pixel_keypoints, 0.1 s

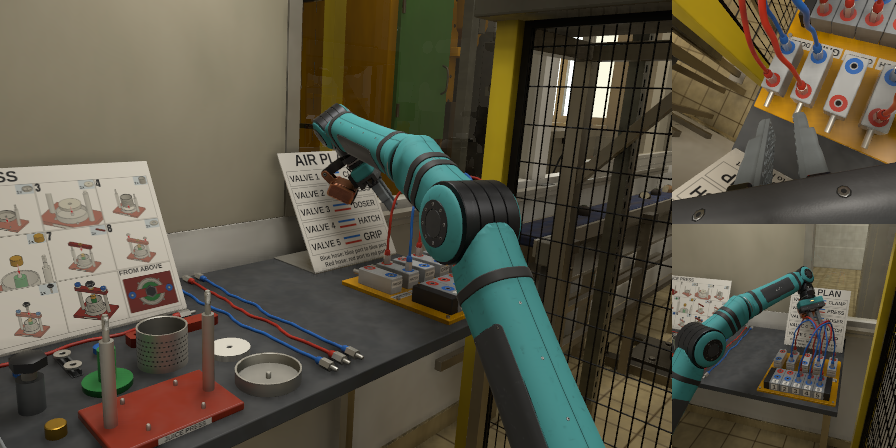R 131 -48 1305, 59 79 17, -19 34 -92, 19. Base. Camera 402, 4 -97 -22

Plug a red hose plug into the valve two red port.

R506403464537464466534473466 B500500500
